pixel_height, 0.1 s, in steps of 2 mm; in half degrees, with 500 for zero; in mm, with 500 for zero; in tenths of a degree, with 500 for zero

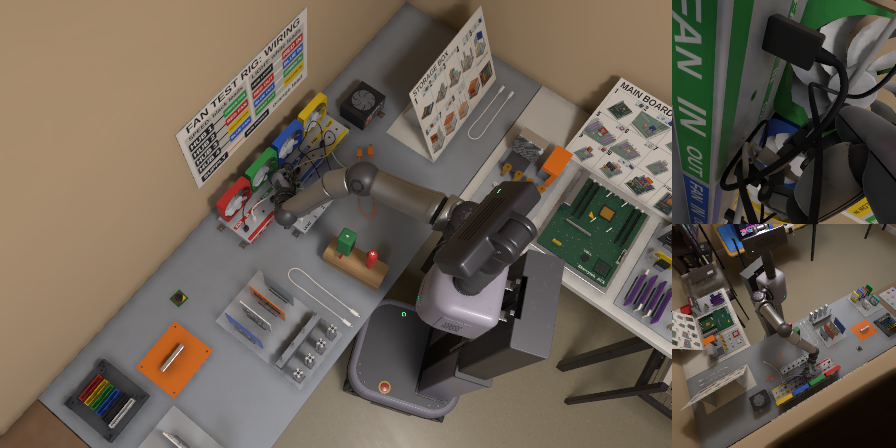R -64 1582 781, 52 50 69, -79 -2 61, 0, tips 15 30 91, 15 48 93, 6 39 52, -9 37 46. Base. Camera 2443, 4 93 36, 100 -5 0

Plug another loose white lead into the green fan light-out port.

R291174430503500497499t502518489i504482487m500500500r500500500 B500500500
